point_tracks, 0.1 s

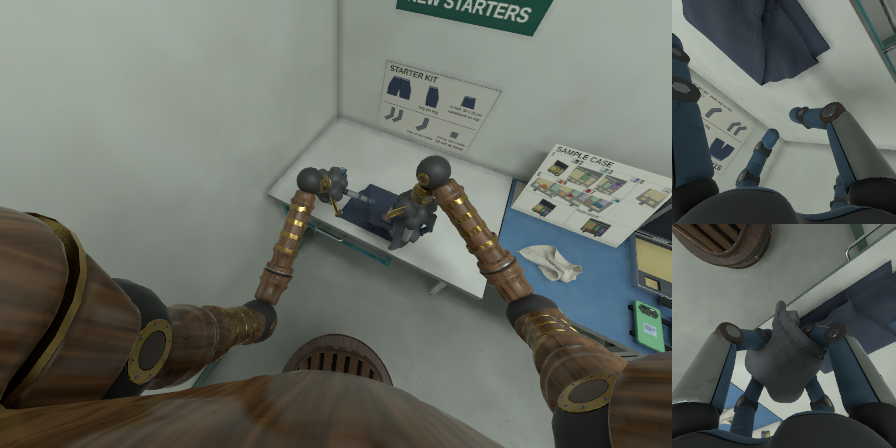R 243 19 853, 0 53 85, 35 -80 49, 40, tips 0 -30 178, 30 1 178, 0 30 178, -29 0 179. L 19 -149 990, 34 -8 94, -38 90 21, 30, tips 0 24 179, 146 0 157, 0 -25 179, -146 0 158. Base. Head 10 58. Camera 1735, 0 -53 -85
0: (414.3, 208.6, 0.751)
1: (402.9, 235.5, 0.838)
2: (406.5, 221.6, 0.868)
3: (0.000, -0.030, 0.178)
4: (0.030, 0.001, 0.178)
5: (0.000, 0.030, 0.178)
6: (-0.029, 0.000, 0.179)
10: (329.2, 184.1, 0.877)
11: (337.4, 191.9, 0.995)
12: (342.2, 180.4, 0.985)
13: (0.000, 0.024, 0.179)
14: (0.146, 0.000, 0.157)
15: (0.000, -0.025, 0.179)
16: (-0.146, 0.000, 0.158)
base: (0.000, 0.000, 0.000)
head: (0.176, 1.014)

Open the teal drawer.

0: (414.4, 208.6, 0.751)
1: (403.0, 235.5, 0.838)
2: (406.6, 221.6, 0.868)
4: (0.030, 0.000, 0.178)
5: (0.000, 0.030, 0.179)
6: (-0.029, 0.000, 0.178)
10: (325.9, 193.2, 0.886)
11: (335.3, 197.9, 1.004)
12: (339.8, 186.6, 0.990)
16: (-0.146, 0.000, 0.157)
head: (0.173, 1.014)
